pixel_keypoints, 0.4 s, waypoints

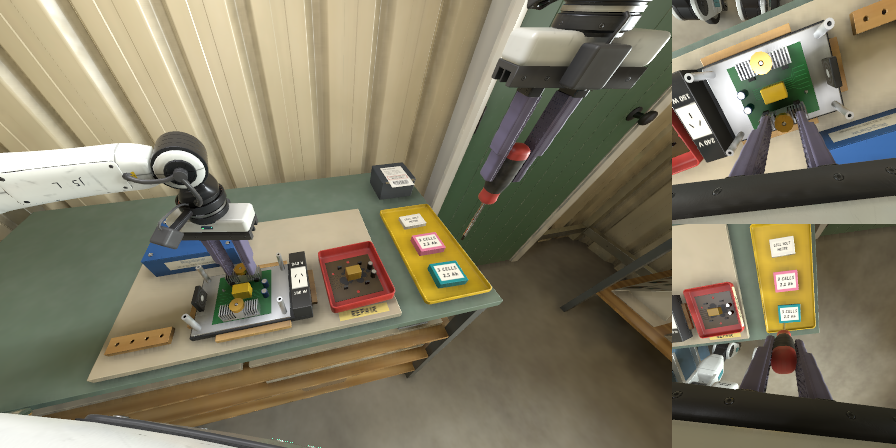R 257 -82 346, 0 71 71, 100 4 -4, 29. L -209 95 488, 0 70 71, -100 1 0, 38. Base. Head 8 45. Camera 496, 0 -71 -71

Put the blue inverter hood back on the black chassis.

R718286498657420497671421500 L379493455385554463415553463 B500500500
